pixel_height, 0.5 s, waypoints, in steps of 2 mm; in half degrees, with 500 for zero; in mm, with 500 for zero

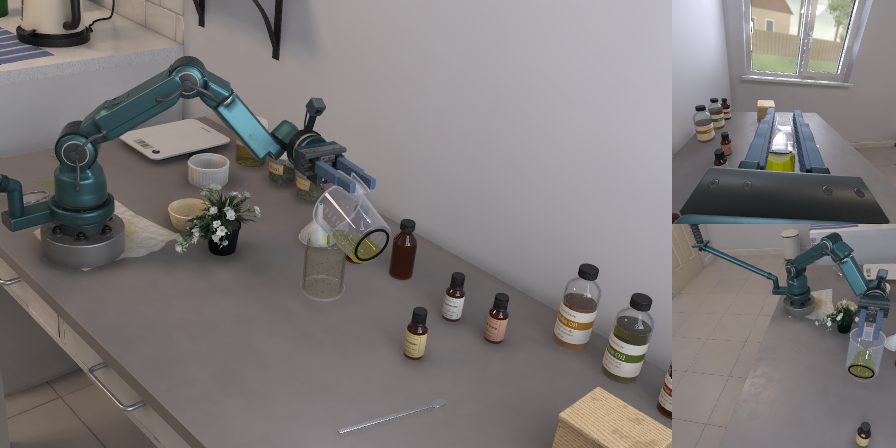R 89 560 1211, 54 -4 -84, -84 0 -54, 27. Camera 1562, 4 46 88, 100 -9 0

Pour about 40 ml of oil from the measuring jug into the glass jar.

R353175504488500492473
